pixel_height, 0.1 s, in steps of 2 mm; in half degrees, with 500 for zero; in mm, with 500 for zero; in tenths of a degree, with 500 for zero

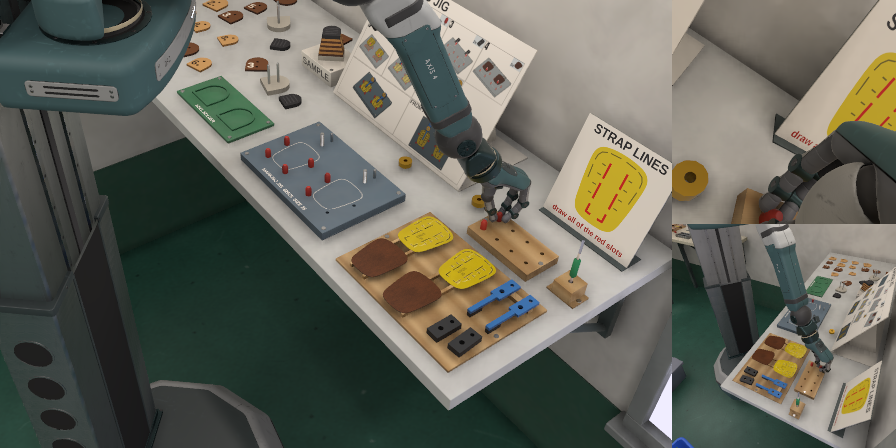R 316 969 1094, 0 100 0, 97 0 25, 5, tips 15 35 124, 24 54 126, 6 54 125. Base. Camera 1823, 1 67 74, 100 -2 0

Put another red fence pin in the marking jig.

R499213427500500500495t501509497i499495499m500498499 B500500500
